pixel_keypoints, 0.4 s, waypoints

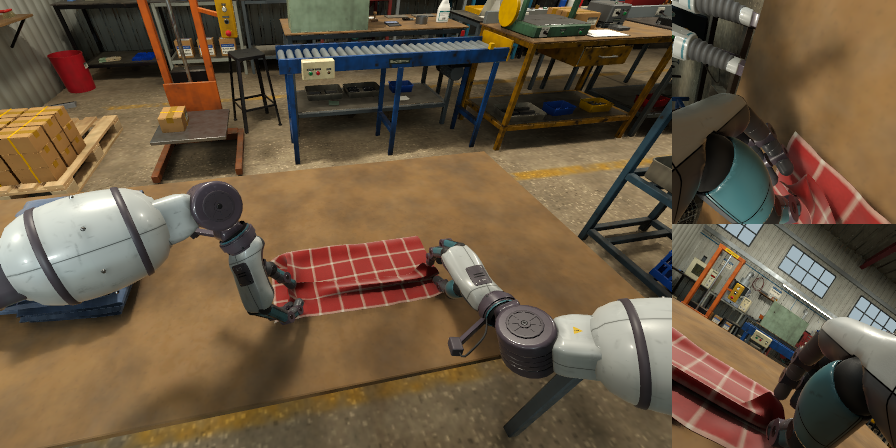R 227 105 725, -12 16 98, -15 -98 14, 23, tips 22 36 153, 30 80 154, 6 80 154. L -97 148 678, 51 30 80, -12 -90 42, 23, tips 21 -36 153, 30 -80 154, 5 -79 154. Base. Head -12 41. Camera 599, 0 -75 -66

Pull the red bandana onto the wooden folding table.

R635565481608581483605557484t500500500i500500500m500500500 L405594470448593473449620476t500500500i500501500m500500500 B500500500
